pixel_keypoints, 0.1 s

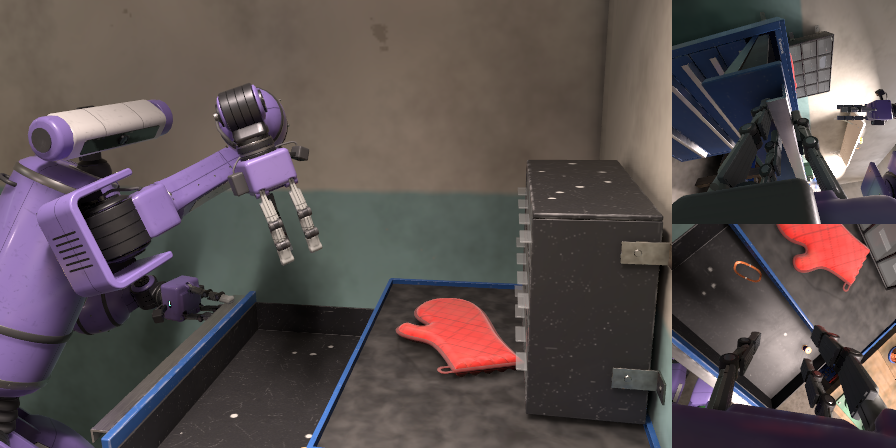R -78 36 1173, 32 93 20, 38 6 -92, 68. L -256 191 1566, 87 8 -49, -6 -96 -26, 23. Camera 666, -4 -96 -26

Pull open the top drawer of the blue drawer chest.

R431433500447526500463533500 L341608504380613507380625503
